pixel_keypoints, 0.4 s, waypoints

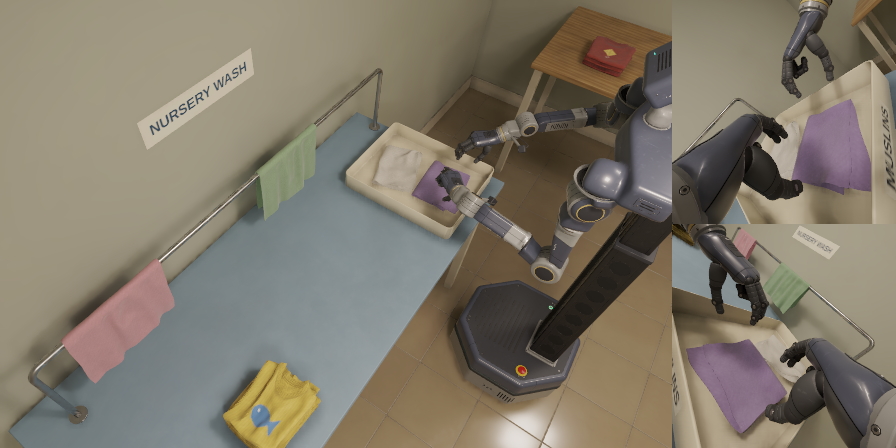R 500 -251 1843, -41 57 71, -91 -19 -37, 68, tips 15 5 124, 24 88 126, 6 89 125, -10 41 66, -21 39 59. L 395 -132 1760, -23 19 95, -2 98 -20, 67, tips 15 -6 124, 24 -88 125, 7 -88 125, -10 -40 66, -21 -39 60. Base. Camera 2218, 3 -61 -79

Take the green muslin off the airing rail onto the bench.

R649343472642374483620374480t500500500i500500500m500500500r500500500l500500500 L620425456596457455603418459t500500500i500500500m500500500r500500500l500500500 B500500500
